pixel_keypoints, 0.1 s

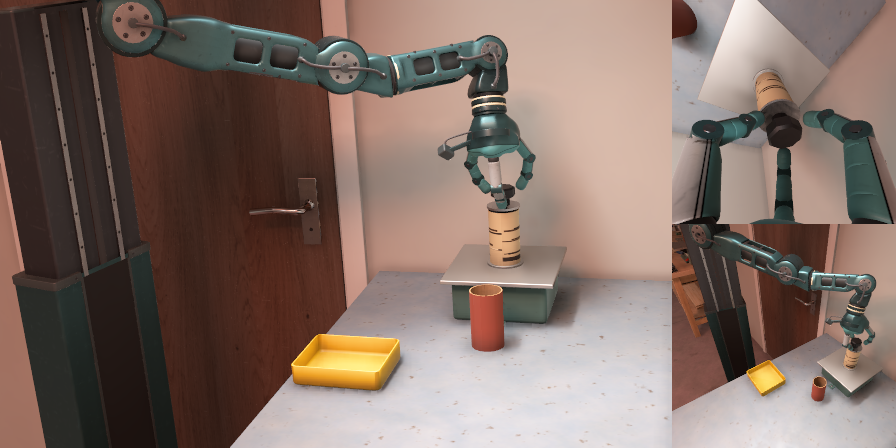R 301 -62 1754, 24 80 55, 18 -59 78, 53, tips 0 -35 153, 30 17 152, -31 18 152. Base. Camera 1570, -8 -96 -28

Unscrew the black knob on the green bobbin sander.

R644364506652467505675430496t500500500i501500500m500500500
